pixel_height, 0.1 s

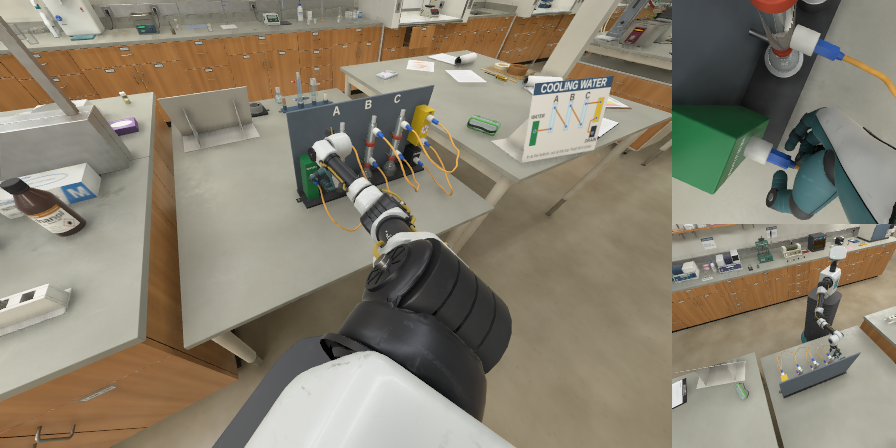R -71 579 697, -75 66 2, 63 71 33, 15, tips 17 26 106, 17 68 108, 6 44 72, -10 41 62, -22 40 55. Base. Head -55 49. Camera 709, 1 76 65, 100 -2 0

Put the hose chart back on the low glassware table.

R316178157502496500499t500501500i500500500m500500502r500499504l500500502 B500500500 E501500
